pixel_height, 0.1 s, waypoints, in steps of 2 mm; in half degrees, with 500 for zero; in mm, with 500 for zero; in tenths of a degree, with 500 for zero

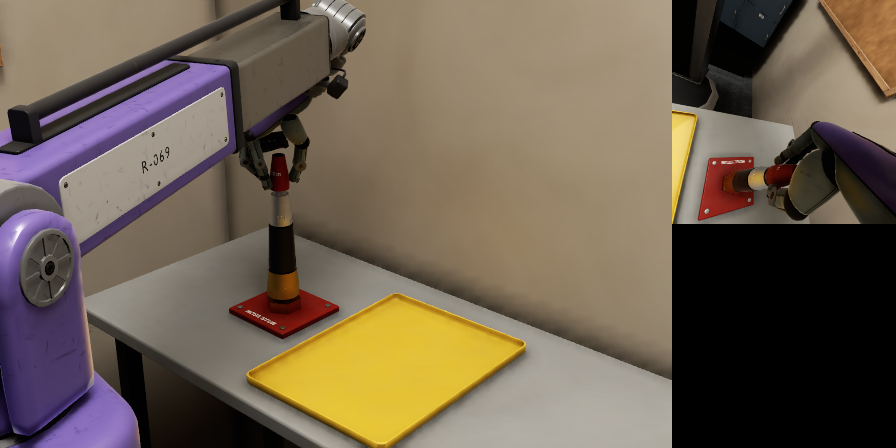R -88 462 1281, 12 98 14, -98 13 -12, 25, tips 15 26 122, 24 65 123, 6 66 123, -9 32 78, -18 32 70. Base. Camera 1483, 0 39 92, 100 1 0

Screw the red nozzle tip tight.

R276175511500500500484t501508498i500495499m500495499r500499499l500500501 B501500500
